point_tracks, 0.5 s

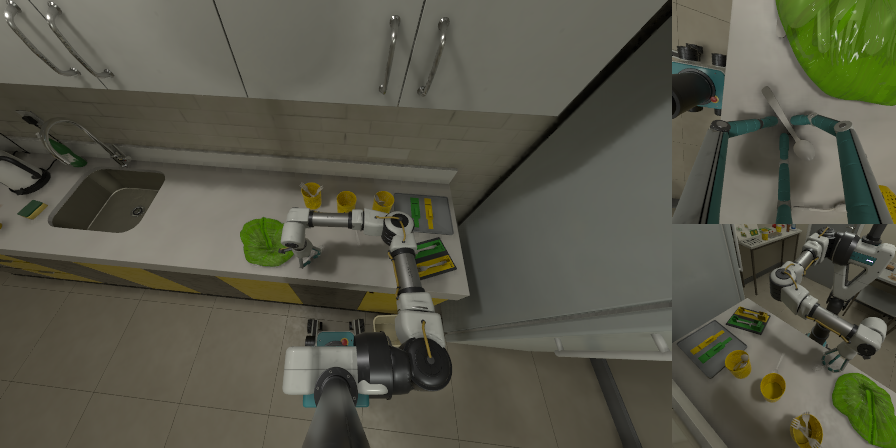R -119 159 1045, 10 40 91, 32 -88 35, 23, tips 0 -17 199, 16 9 200, -16 9 200. Base. Camera 1005, 0 -48 -88
0: (303.5, 249.4, 0.936)
1: (307.8, 261.4, 1.037)
2: (311.1, 252.7, 1.053)
3: (0.000, -0.017, 0.199)
4: (0.016, 0.009, 0.200)
5: (-0.016, 0.009, 0.200)
base: (0.000, 0.000, 0.000)

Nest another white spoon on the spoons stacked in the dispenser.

0: (303.3, 249.0, 0.937)
1: (308.4, 258.6, 1.042)
2: (310.0, 254.6, 1.049)
3: (0.000, -0.010, 0.199)
4: (0.008, 0.005, 0.200)
5: (-0.008, 0.005, 0.200)
